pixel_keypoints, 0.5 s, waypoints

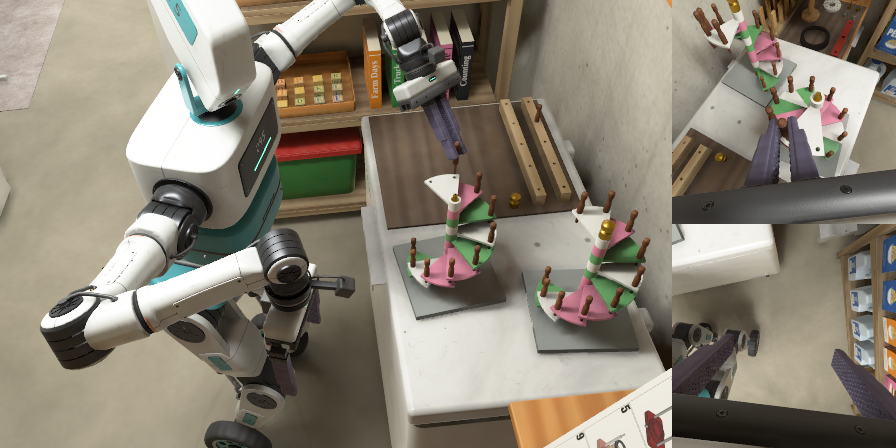R -57 212 1136, 6 65 76, -26 74 -62, 128. L 239 -146 1359, 43 87 24, -78 49 -38, 11. Base. Camera 1248, -6 -65 -76

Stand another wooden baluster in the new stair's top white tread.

R457629500 L594315506613401507622392505 B500500500
